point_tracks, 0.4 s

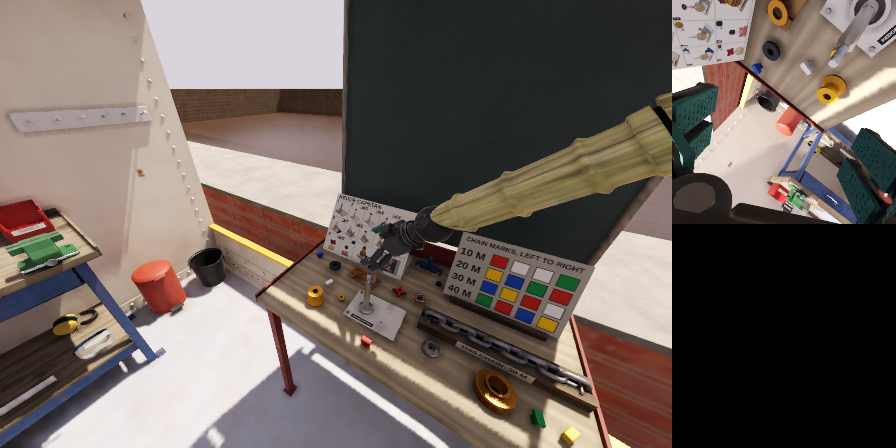R 115 78 707, -49 34 80, -37 75 -54, 112. Base. Camera 1545, 0 -86 -52
0: (398.7, 236.9, 0.611)
1: (377.1, 231.7, 0.743)
2: (365.1, 265.7, 0.671)
base: (0.000, 0.000, 0.000)

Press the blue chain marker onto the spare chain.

0: (375.6, 233.7, 0.685)
1: (354.6, 236.0, 0.797)
2: (357.4, 255.7, 0.769)
